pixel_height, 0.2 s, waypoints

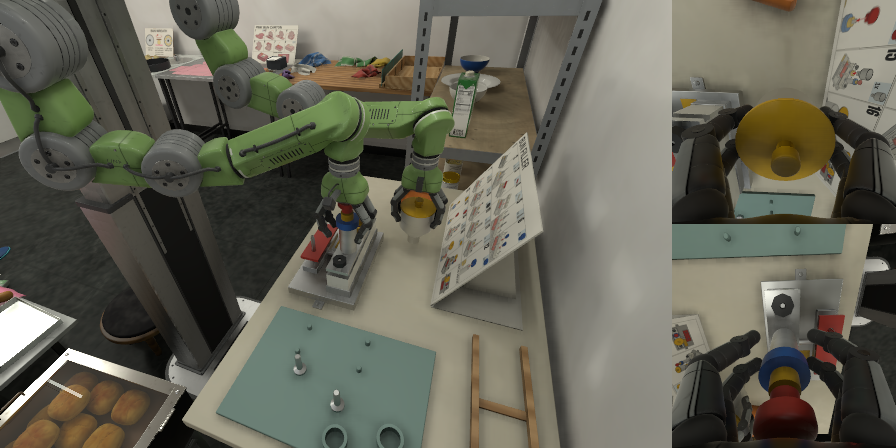R 0 467 570, -1 100 0, -93 -1 36, 52, tips 18 -34 147, 18 34 147, -18 34 147, -18 -34 147. L 182 522 683, -2 100 1, 94 2 -35, 71, tips 19 46 147, 18 -41 147, -18 -42 147, -18 45 147. Camera 633, -3 62 79, 100 5 0

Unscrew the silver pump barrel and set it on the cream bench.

R346227163500500499501t500500500i500500500m500500500r500500500 L416222089499501498485t500491500i500517498m500518498r500480498
